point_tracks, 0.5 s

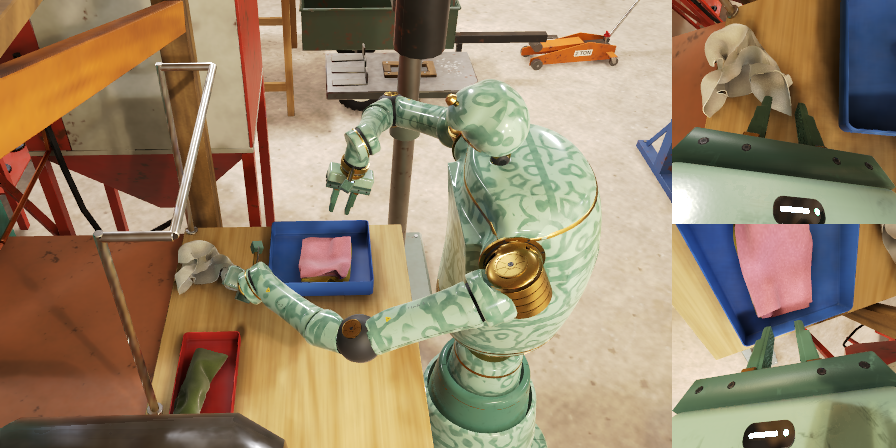R 9 -42 1696, -25 72 64, -97 -18 -17, 30. L -234 147 1644, -31 9 95, 89 38 26, 33. Base. Camera 1235, 0 -75 -66
0: (351.4, 170.2, 1.619)
1: (348.1, 208.5, 1.701)
2: (329.3, 204.8, 1.692)
10: (249.8, 282.2, 1.530)
11: (250.4, 286.2, 1.651)
12: (230.4, 278.5, 1.637)
base: (0.000, 0.000, 0.000)

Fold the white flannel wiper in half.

0: (351.4, 170.1, 1.620)
1: (348.2, 208.5, 1.701)
2: (329.3, 204.8, 1.692)
10: (249.3, 282.1, 1.540)
11: (249.8, 286.2, 1.660)
12: (229.9, 278.5, 1.646)
